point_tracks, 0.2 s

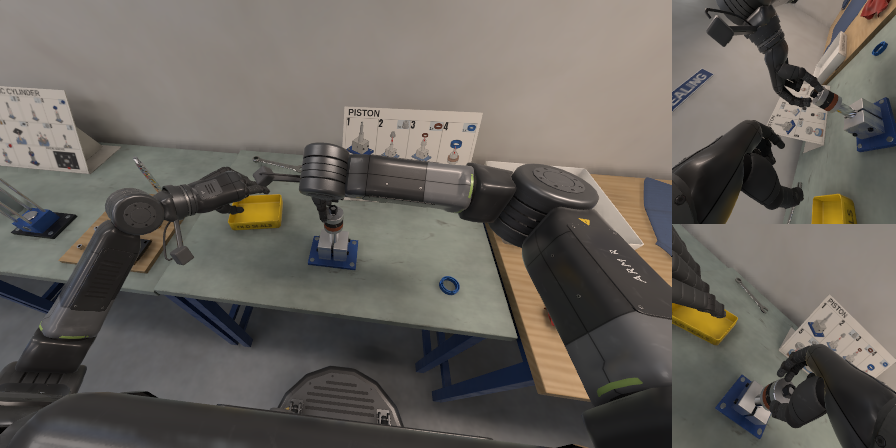R -27 -35 582, 0 63 78, 4 -78 63, 35, tips 14 22 125, 24 72 125, 6 73 126, -10 40 66, -21 39 60. L -197 -56 583, 21 5 98, -83 54 15, 43, tips 15 -7 125, 15 -86 126, 6 -44 74, -10 -40 66, -22 -39 60. Base. Head 6 50. Camera 640, 0 -62 -78
0: (321.2, 167.2, 0.488)
1: (322.6, 217.1, 0.565)
2: (324.4, 199.7, 0.599)
3: (0.014, 0.022, 0.125)
4: (0.024, 0.072, 0.125)
5: (0.006, 0.073, 0.126)
6: (-0.010, 0.040, 0.066)
7: (-0.021, 0.039, 0.060)
10: (216.5, 190.1, 0.466)
11: (240.9, 206.5, 0.587)
12: (261.6, 191.8, 0.578)
13: (0.015, -0.007, 0.125)
14: (0.015, -0.086, 0.126)
15: (0.006, -0.044, 0.074)
16: (-0.010, -0.040, 0.066)
17: (-0.022, -0.039, 0.060)
base: (0.000, 0.000, 0.000)
head: (0.098, 0.879)

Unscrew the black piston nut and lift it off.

0: (331.3, 159.6, 0.502)
1: (331.4, 209.0, 0.579)
2: (332.5, 192.9, 0.613)
3: (0.015, 0.022, 0.125)
4: (0.024, 0.071, 0.125)
5: (0.007, 0.071, 0.125)
6: (-0.010, 0.040, 0.065)
10: (215.5, 190.3, 0.466)
11: (240.2, 206.6, 0.588)
12: (260.8, 191.9, 0.578)
14: (0.015, -0.086, 0.125)
15: (0.006, -0.044, 0.075)
17: (-0.021, -0.039, 0.060)
base: (0.000, 0.000, 0.001)
